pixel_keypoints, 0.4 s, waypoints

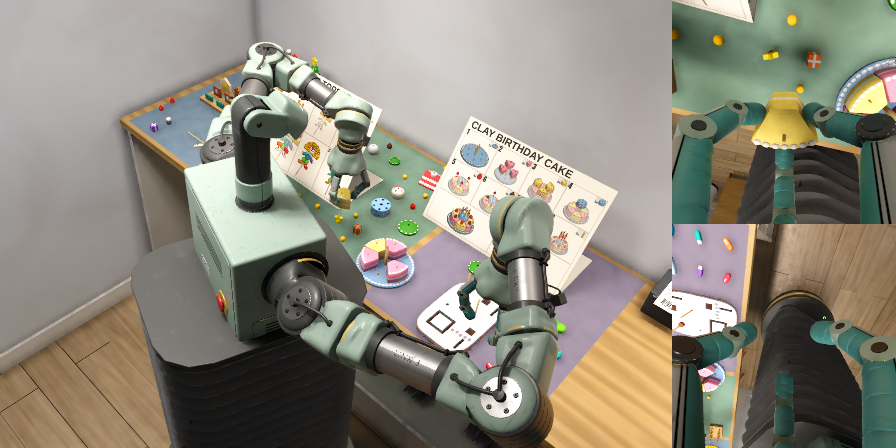R 270 171 1162, -4 73 69, -87 31 -38, 53, tips 0 -35 147, 30 17 147, -30 18 146. L 16 -77 1684, -10 71 70, 99 8 6, 37, tips 0 27 146, 22 -13 146, -24 -13 146. Base. Camera 2018, 4 -73 -68

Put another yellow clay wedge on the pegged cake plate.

R667576499667635499637655500t500500500i500500500m500500500 L541453453542510455525508455t500490496i490508496m512508495 B500500500
